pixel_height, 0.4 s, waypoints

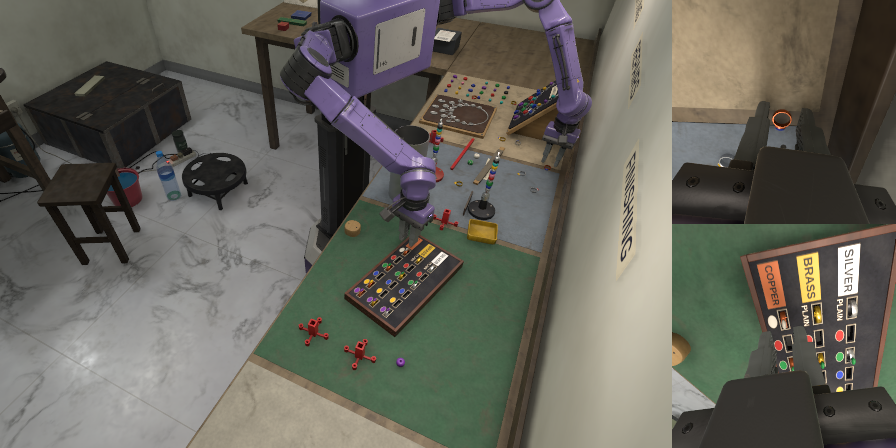R 183 847 802, 1 100 0, 73 0 -69, 20. L 711 902 1207, 0 100 0, 82 0 -58, 30. Base. Camera 930, -1 70 71, 100 1 0

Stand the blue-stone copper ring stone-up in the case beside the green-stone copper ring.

R408236083500500500500 L548163012500500500500
